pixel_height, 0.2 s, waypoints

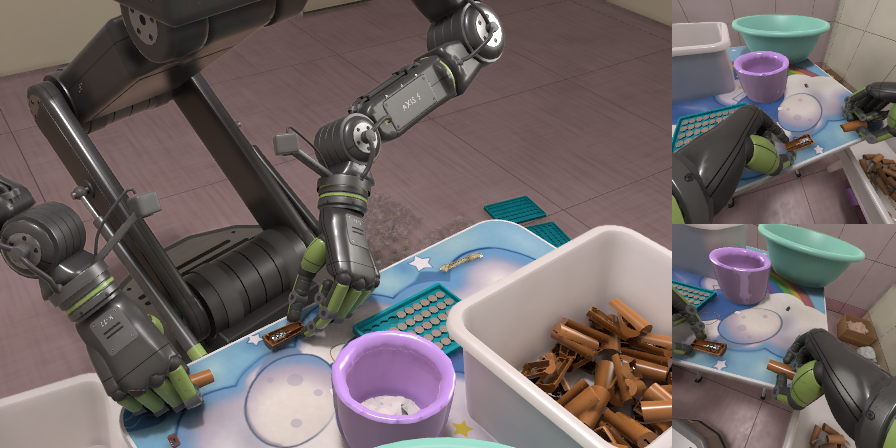R -158 628 561, 37 91 21, 50 -1 -86, 7, tips 18 31 107, 18 62 108, 6 43 74, -10 40 66, -22 39 60. L -38 610 647, -50 80 -32, -54 0 84, 6, tips 16 -32 124, 16 -61 125, 7 -44 69, -10 -41 61, -21 -40 55. Camera 624, 0 59 81, 100 0 0

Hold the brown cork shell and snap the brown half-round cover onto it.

R189387000500500500501t499497500i500499500m500500499l501500500 L303320013500500500494t499497499i501504499m500500499r500500500l500500500
